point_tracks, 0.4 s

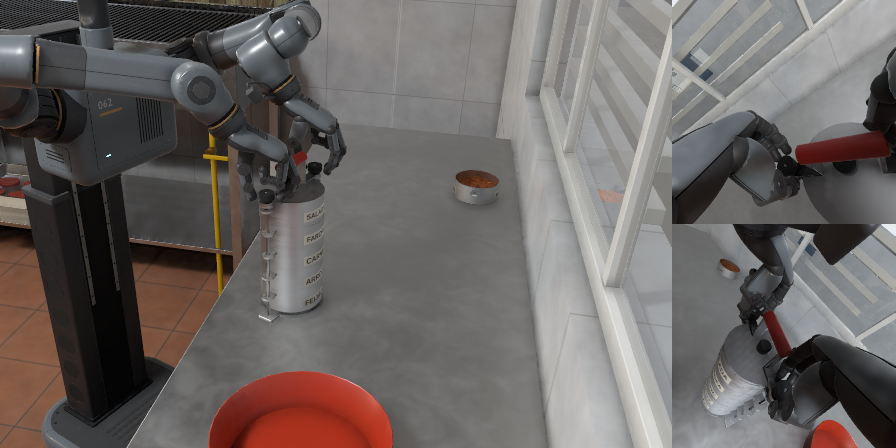R -121 -55 1145, -3 88 48, 99 -5 16, 32, tips 16 23 124, 26 71 125, 6 71 125, -13 41 62. L -39 -113 1256, -4 88 47, -100 -7 5, 31, tips 17 -23 123, 26 -71 125, 6 -71 124, -13 -41 62. Base. Camera 764, 3 -88 -47
0: (264.2, 125.6, 1.088)
1: (250.4, 191.8, 1.141)
2: (280.3, 190.6, 1.150)
3: (0.016, 0.023, 0.124)
4: (0.026, 0.071, 0.125)
5: (0.006, 0.071, 0.125)
6: (-0.013, 0.041, 0.062)
10: (315.8, 102.6, 1.199)
11: (301.0, 162.7, 1.258)
12: (327.7, 164.5, 1.255)
13: (0.017, -0.023, 0.123)
14: (0.026, -0.071, 0.125)
15: (0.006, -0.071, 0.124)
16: (-0.013, -0.041, 0.062)
base: (0.000, 0.000, 0.000)

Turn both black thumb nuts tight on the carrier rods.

0: (264.0, 124.7, 1.088)
1: (250.0, 191.3, 1.140)
2: (280.0, 189.6, 1.150)
3: (0.017, 0.022, 0.124)
5: (0.006, 0.072, 0.125)
6: (-0.013, 0.040, 0.067)
10: (315.1, 102.5, 1.199)
11: (300.4, 163.8, 1.253)
12: (327.5, 163.0, 1.260)
14: (0.025, -0.071, 0.125)
16: (-0.013, -0.040, 0.067)
